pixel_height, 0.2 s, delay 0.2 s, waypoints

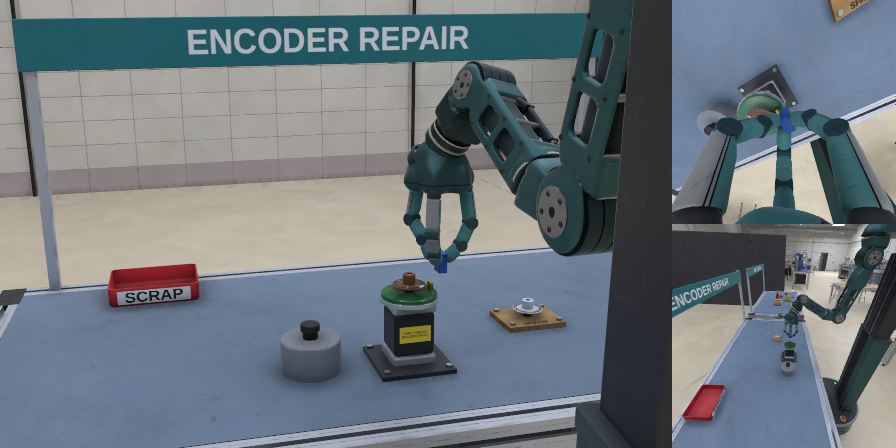R 141 311 1022, 0 100 0, 68 0 -73, 12, tips 0 -13 151, 14 8 152, -11 7 151. Base. Camera 476, 0 25 97, 100 1 0

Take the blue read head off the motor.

R481284112499499501488t501511494i477487483m519493488 B500500500
